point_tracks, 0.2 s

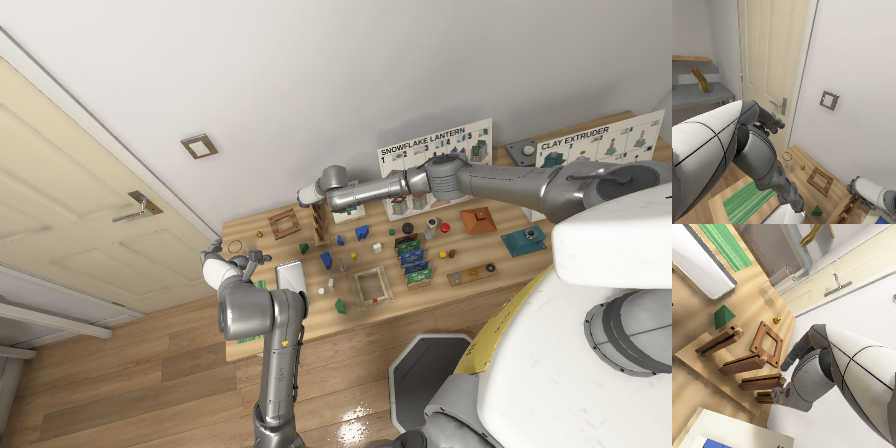R -87 -75 1157, 9 14 99, -98 20 6, 17, tips 15 27 134, 16 73 135, 7 47 80, -11 43 71. L -218 63 698, 18 -24 95, 98 17 -14, 104, tips 9 10 133, 25 -112 135, 6 -113 135, -11 -113 131. Base. Camera 1853, -15 -49 -86
0: (306.7, 196.3, 1.039)
1: (317.1, 202.5, 1.156)
2: (307.8, 204.4, 1.159)
3: (0.015, 0.027, 0.134)
4: (0.016, 0.073, 0.135)
5: (0.007, 0.047, 0.080)
6: (-0.011, 0.043, 0.071)
10: (211.5, 270.4, 0.584)
11: (266.2, 254.9, 0.690)
12: (216.3, 245.3, 0.707)
13: (0.009, 0.010, 0.133)
14: (0.025, -0.112, 0.135)
15: (0.006, -0.113, 0.135)
16: (-0.011, -0.113, 0.131)
base: (0.000, 0.000, 0.000)

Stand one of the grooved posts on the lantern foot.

0: (307.7, 198.0, 1.057)
1: (317.9, 203.9, 1.174)
2: (308.6, 205.8, 1.176)
4: (0.016, 0.074, 0.135)
10: (211.5, 270.5, 0.583)
11: (266.2, 255.0, 0.689)
12: (216.2, 245.3, 0.706)
